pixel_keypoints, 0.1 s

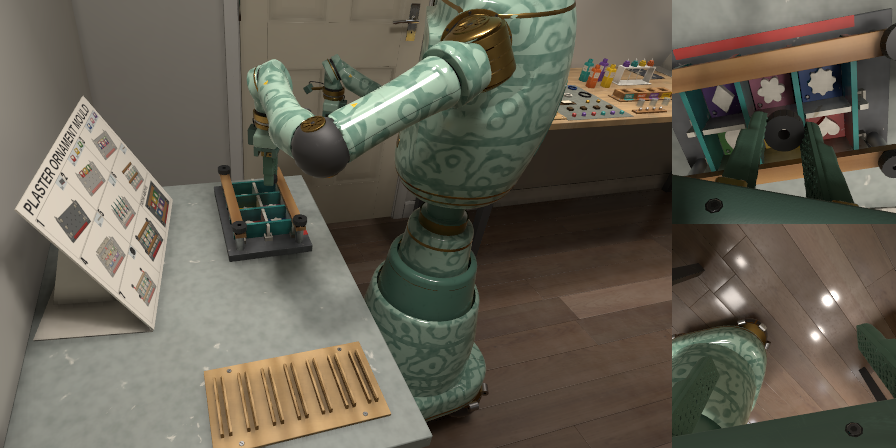R -19 -299 1614, -8 81 58, 13 -56 82, 110. L -144 -106 1087, -7 82 57, -9 57 -82, 28. Base. Camera 679, 8 -81 -58

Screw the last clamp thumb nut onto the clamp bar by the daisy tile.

R496311500490376500496351500 L435335541435412551433405529 B500500500
